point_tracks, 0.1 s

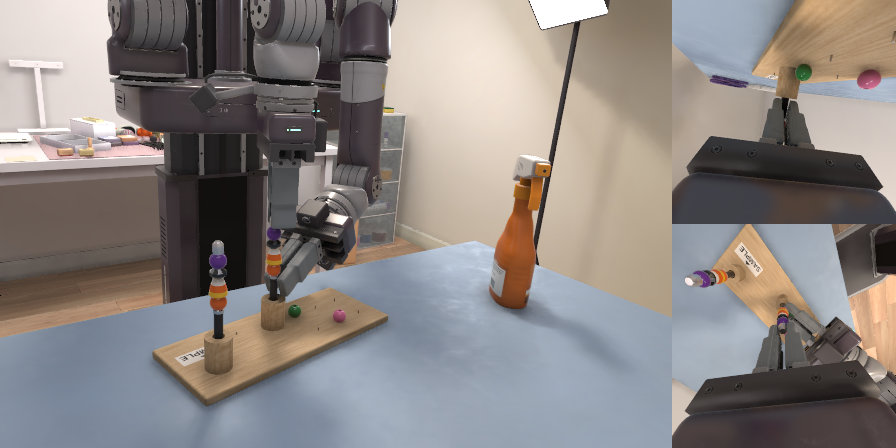R -64 -10 603, -6 95 30, -29 -31 91, 11. L -70 71 640, -46 59 -66, 88 20 -44, 9. Base. Camera 330, 6 -95 -30
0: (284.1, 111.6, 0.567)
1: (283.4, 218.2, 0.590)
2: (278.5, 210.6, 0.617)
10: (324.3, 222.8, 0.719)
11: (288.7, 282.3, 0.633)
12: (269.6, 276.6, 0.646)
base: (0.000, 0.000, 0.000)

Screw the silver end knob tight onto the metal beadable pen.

0: (284.6, 112.7, 0.565)
1: (280.0, 219.0, 0.589)
2: (281.4, 212.3, 0.614)
10: (324.5, 222.6, 0.719)
11: (286.0, 281.0, 0.635)
12: (272.8, 277.1, 0.644)
